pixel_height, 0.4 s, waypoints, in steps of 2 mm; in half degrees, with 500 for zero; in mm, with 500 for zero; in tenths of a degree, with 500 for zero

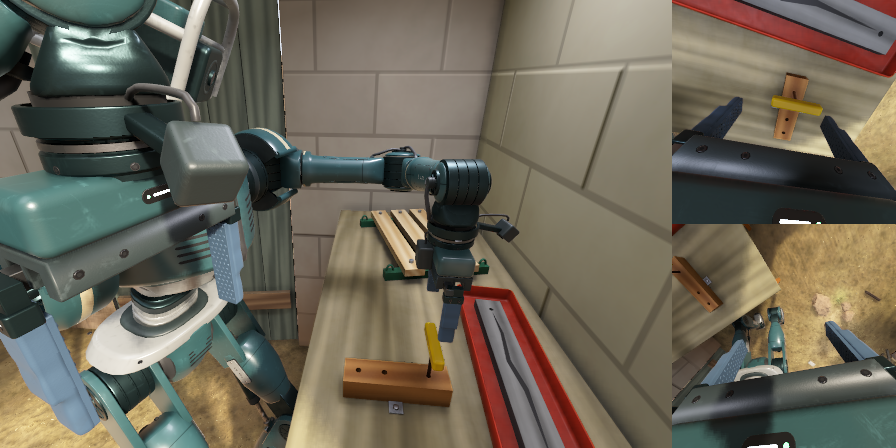R -116 161 171, 0 100 0, -42 0 -91, 110. L 167 333 414, 1 100 1, -13 1 -99, 110. Base. Camera 1322, 0 41 91, 100 0 0

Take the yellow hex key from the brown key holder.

R169332580 L436327484499498500500 B500500500
